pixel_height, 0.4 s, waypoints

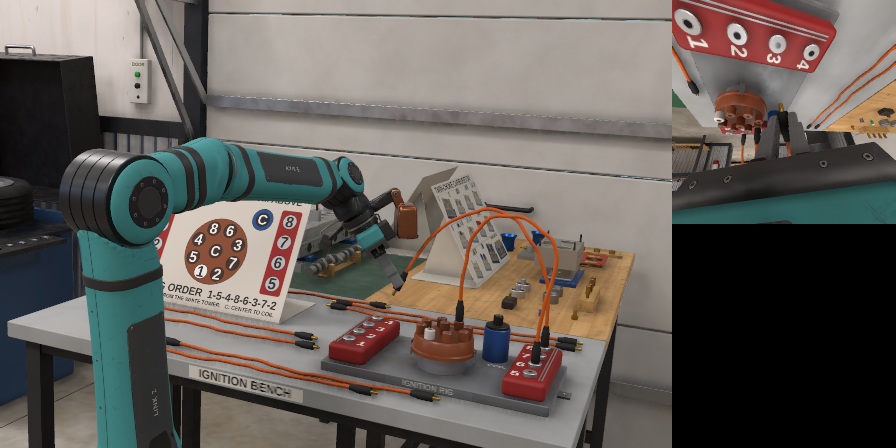R 137 384 1487, 56 83 -2, -4 5 100, 14. Base. Camera 539, 1 18 98, 100 -5 0

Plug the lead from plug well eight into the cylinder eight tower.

R434291152514464457486 B500500500
